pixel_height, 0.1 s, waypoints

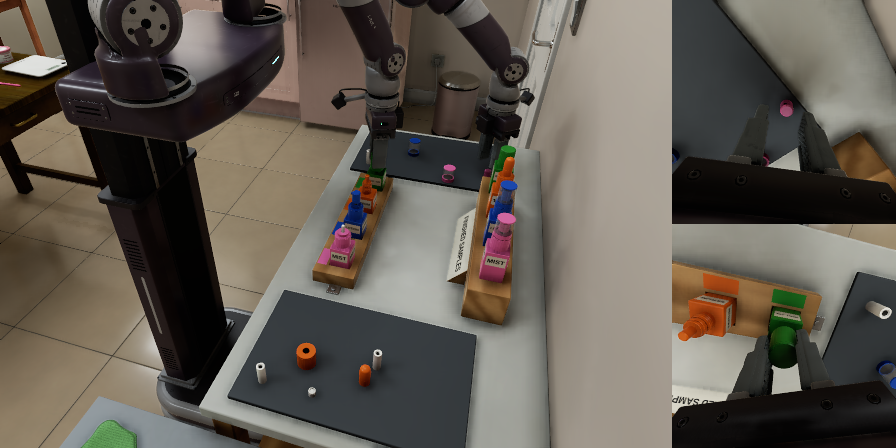R 95 554 927, 0 100 0, -9 0 100, 28. L 371 597 1002, 0 100 0, 39 -1 -92, 35. Base. Camera 646, 0 62 78, 100 -1 0

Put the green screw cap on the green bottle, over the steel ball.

R376158089500605500491 L489157048 B500500500
